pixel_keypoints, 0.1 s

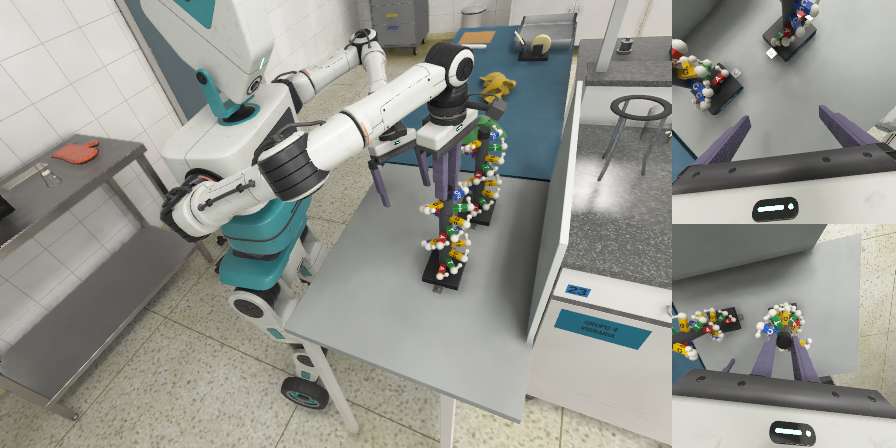R 232 -74 753, 20 70 68, -71 58 -40, 26. L 201 -91 1022, 33 85 41, -87 45 -22, 128. Base. Camera 780, -20 -71 -68

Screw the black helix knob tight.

R609373501617441491600450511 B500500500
